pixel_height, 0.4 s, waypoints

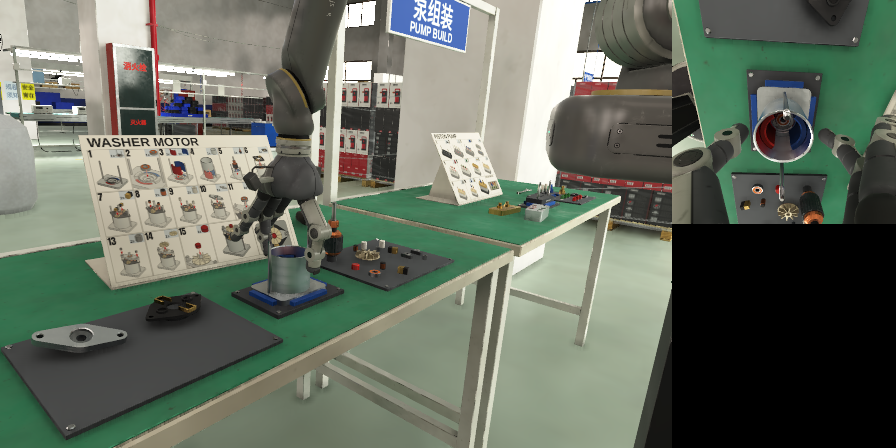R -72 251 782, -2 100 1, -74 -2 67, 96, tips 0 -61 176, 30 120 161, 0 58 178, -30 121 160. Base. Camera 328, 1 24 97, 100 -5 0

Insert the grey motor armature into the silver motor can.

R289241095499500499501t500499500i500503497m500500500r500503497 B500500500
